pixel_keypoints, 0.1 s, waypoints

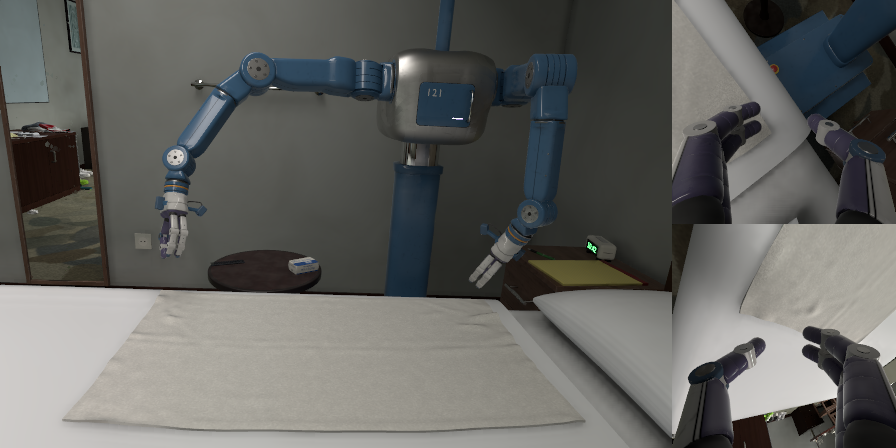R -417 68 1124, -4 98 -21, 64 -13 -76, 41, tips 0 -29 145, 12 28 146, -12 28 147. L 394 138 1220, -38 71 60, 59 -31 75, 52, tips 0 35 145, 12 -34 147, -12 -33 147. Camera 1101, 5 -96 -27

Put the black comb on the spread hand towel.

R339470499327541510340537490t500480504i500517503m500520503 L670529500648568497640581502t500500500i500499500m500500500
